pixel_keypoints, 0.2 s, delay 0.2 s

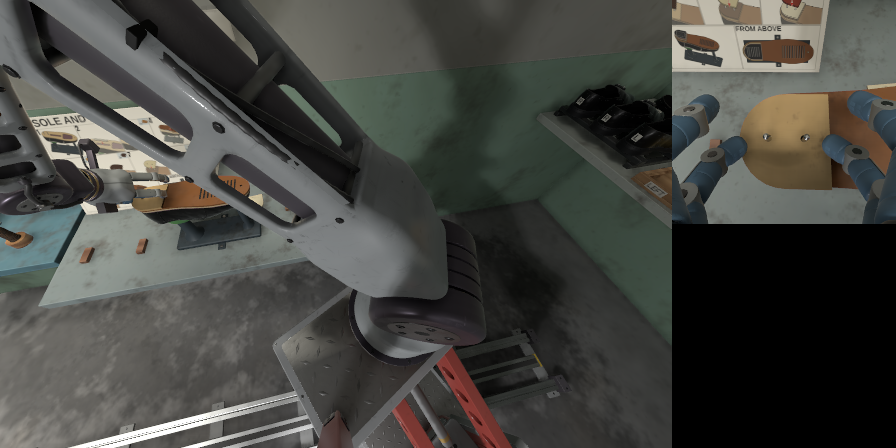R -486 -85 562, -16 -9 98, 97 -19 15, 92, tips 18 -54 147, 18 54 147, -18 38 147, -18 -38 147. Base. Camera 644, 0 -56 -83

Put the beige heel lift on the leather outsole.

R265443500275456496338442504t500484500i500515500m500523503r500477502 B500500500
